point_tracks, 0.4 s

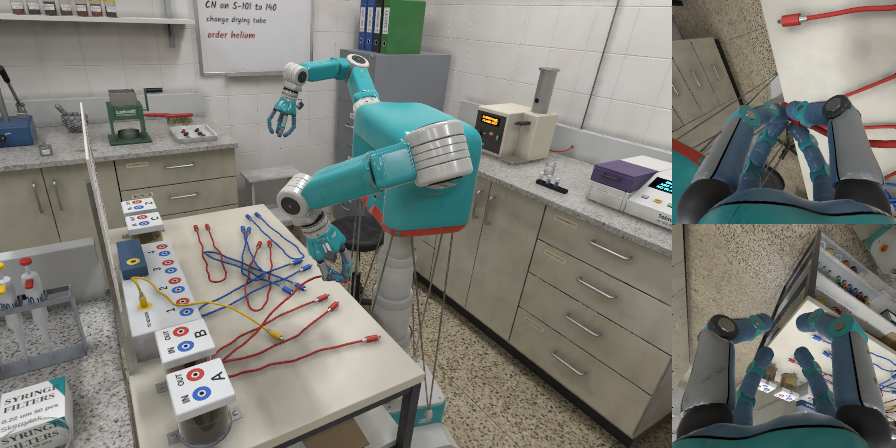R -211 -339 1590, -32 88 35, 24 43 -87, 34, tips 0 -24 124, 24 0 123, 0 24 123, -24 0 123. L 15 112 948, 42 79 45, -46 61 -64, 3, tips 0 12 119, 4 0 120, 0 -5 119, -16 0 121. Base. Camera 649, 4 -90 -44
0: (287.1, 99.4, 1.548)
1: (277.1, 129.5, 1.614)
2: (278.9, 133.1, 1.567)
3: (0.000, -0.024, 0.124)
4: (0.024, 0.000, 0.123)
5: (0.000, 0.024, 0.123)
6: (-0.024, 0.000, 0.123)
10: (318.4, 231.6, 0.893)
11: (339.6, 277.8, 0.940)
12: (344.4, 270.5, 0.955)
13: (0.000, 0.012, 0.119)
14: (0.004, 0.000, 0.120)
15: (0.000, -0.005, 0.119)
16: (-0.016, 0.000, 0.121)
base: (0.000, 0.000, 0.000)

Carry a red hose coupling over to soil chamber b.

0: (287.0, 99.4, 1.548)
1: (277.0, 129.5, 1.614)
2: (278.8, 133.1, 1.567)
4: (0.024, 0.000, 0.124)
6: (-0.024, 0.000, 0.124)
10: (318.6, 212.7, 0.869)
11: (323.8, 267.2, 0.907)
12: (328.3, 262.8, 0.923)
13: (0.000, -0.006, 0.107)
14: (-0.027, 0.000, 0.090)
15: (0.000, 0.025, 0.092)
16: (0.015, 0.000, 0.096)
